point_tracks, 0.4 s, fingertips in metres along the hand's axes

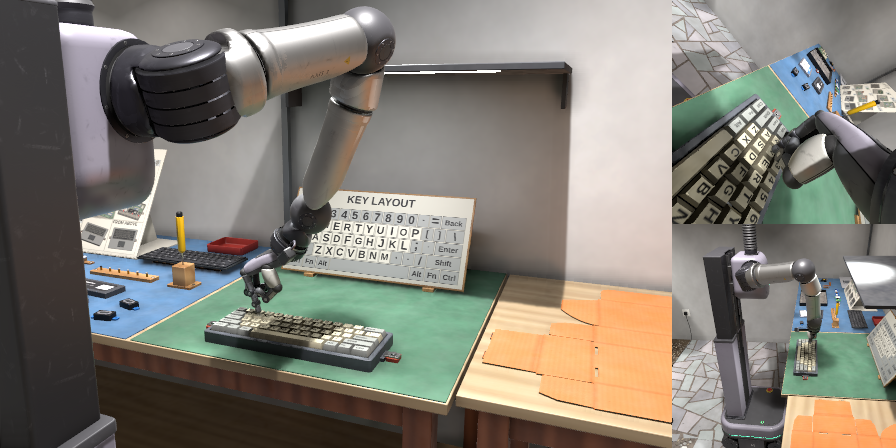R -135 148 1046, 0 98 22, -92 -8 39, 0, tips 18 37 68, 14 42 105, 5 37 63, -8 34 55. Base. Camera 421, -1 -97 -22
0: (256.5, 240.8, 1.020)
1: (263.5, 307.2, 1.043)
2: (253.7, 305.6, 1.050)
3 thumb: (0.018, 0.037, 0.068)
4 index: (0.014, 0.042, 0.105)
5 middle: (0.005, 0.037, 0.063)
6 ring: (-0.008, 0.034, 0.055)
base: (0.000, 0.000, 0.000)

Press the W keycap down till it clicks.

0: (258.2, 248.3, 1.024)
1: (265.3, 314.3, 1.047)
2: (255.5, 312.7, 1.054)
4 index: (0.014, 0.041, 0.105)
